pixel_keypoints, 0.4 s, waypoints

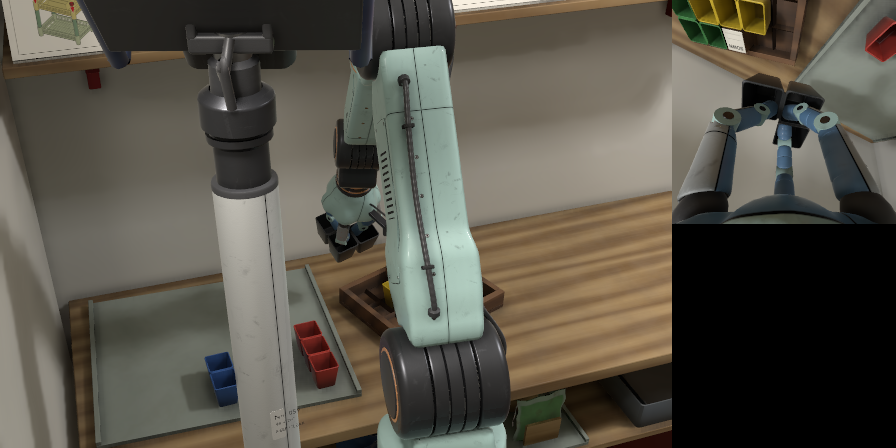R 17 12 1463, -8 51 85, -97 17 -19, 10, tips 0 -17 146, 5 3 146, -14 9 146. Base. Camera 996, -1 -84 -55

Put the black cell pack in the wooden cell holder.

R604441538605518520595522521t500516492i483490488m519487488 B500500500
